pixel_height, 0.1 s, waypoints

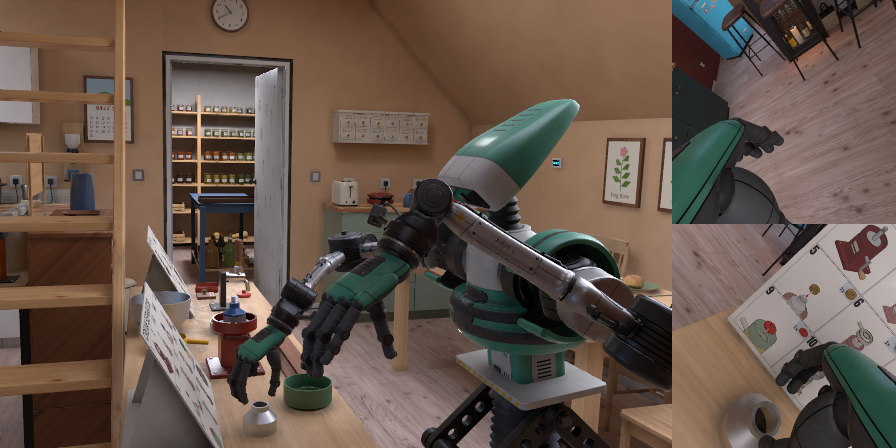R -150 517 1277, -1 100 0, -82 -1 -58, 52, tips 15 14 124, 24 80 125, 6 80 125, -10 40 66, -21 39 59. L 26 269 794, 0 100 0, 89 0 46, 96, tips 15 12 123, 21 -106 124, 4 -106 125, -13 -107 122, -28 -104 102. Base. Camera 598, 0 12 99, 100 -2 0

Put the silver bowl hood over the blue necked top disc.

R258402059500500500499i500499500r500500500l500500500 L350355329 B500500500
